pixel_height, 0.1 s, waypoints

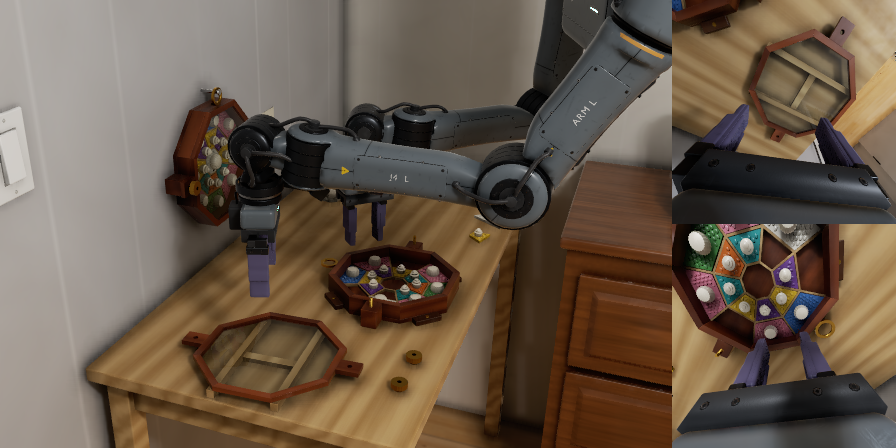R 52 640 1352, 0 100 0, -92 0 -38, 44. L -111 581 1092, 0 100 0, -2 0 -100, 94. Base. Camera 719, 0 42 91, 100 0 0

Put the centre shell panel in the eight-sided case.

R346200079500508499500 L262271138 B500500500
